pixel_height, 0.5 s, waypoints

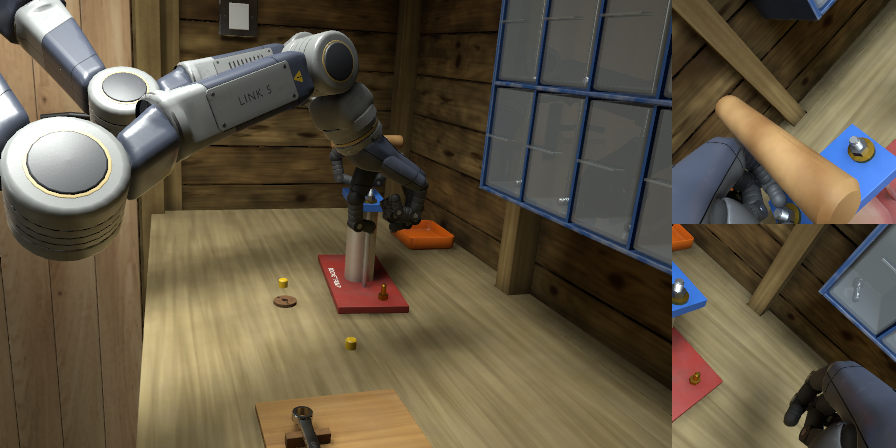R 72 223 743, -4 100 2, 91 3 40, 10, tips 17 29 107, 17 65 108, 6 43 74, -10 40 66, -21 39 59. L 54 218 997, 0 100 0, -100 0 1, 5, tips 18 -31 107, 18 -59 108, 6 -44 71, -9 -40 63, -21 -40 57. Base. Camera 377, 1 27 96, 100 -5 0

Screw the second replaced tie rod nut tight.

R381234153500500500499t500500500i500500500m500500500l500500500 L360187158500500500505t500502500i499494500m500500502r500500503l500500501
